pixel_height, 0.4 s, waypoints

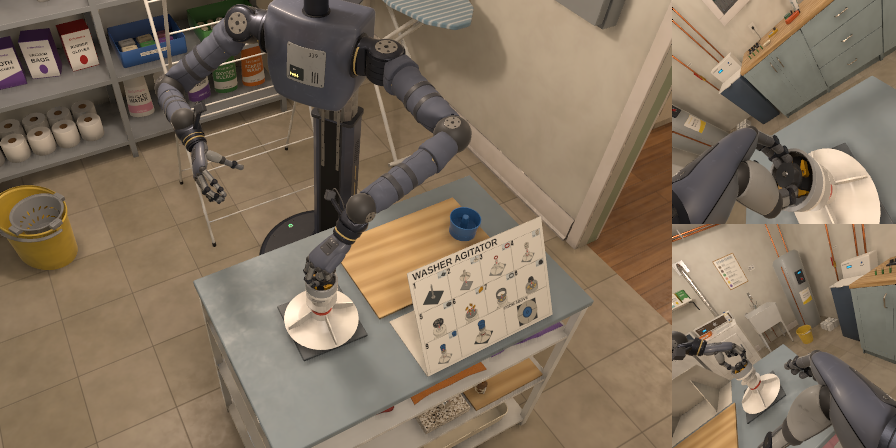R -264 1165 1233, 84 47 -27, -30 0 -95, 96, tips 15 -12 123, 21 106 124, 4 106 125, -13 107 122, -28 104 102. L -14 1247 975, 0 100 1, 81 -1 59, 28, tips 14 -25 124, 24 -68 125, 5 -69 125, -10 -43 56, -22 -41 51. Base. Camera 1455, 1 73 68, 100 -2 0

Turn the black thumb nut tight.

R229180290500500500500t500500500 L320275208500570500485t502480494i499508497m500509497r500500500l501501501
